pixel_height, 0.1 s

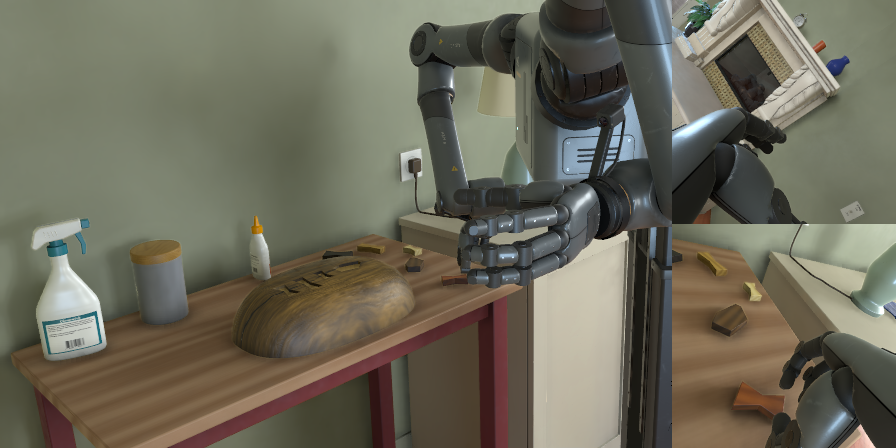R 232 615 1603, -19 98 1, 19 3 98, 13, tips 17 26 108, 26 67 109, 6 44 75, -13 40 67. L 116 228 733, -100 -3 5, 6 -7 100, 96, tips 17 13 122, 29 -106 123, 6 -107 125, -18 -107 121. Base. Camera 649, -2 29 96, 100 7 0

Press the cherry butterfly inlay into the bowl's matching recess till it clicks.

R462269031500500500501t500500500i500500500m500500500r500500499 B500500500
